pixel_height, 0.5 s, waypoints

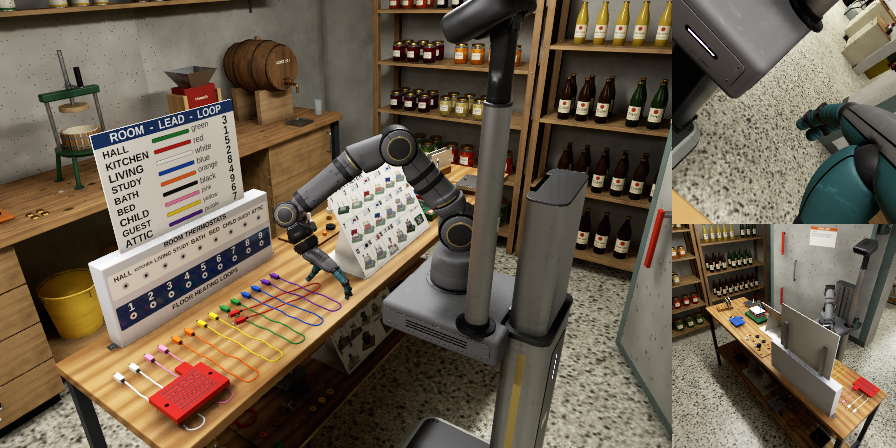R -47 704 1074, -1 100 0, 80 0 -60, 81, tips 13 -25 94, 17 104 95, 4 105 96. Base. Camera 823, -2 44 90, 100 4 0

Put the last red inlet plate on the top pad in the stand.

R327288119500500500500t500500500i500499500m500499500 B500644502
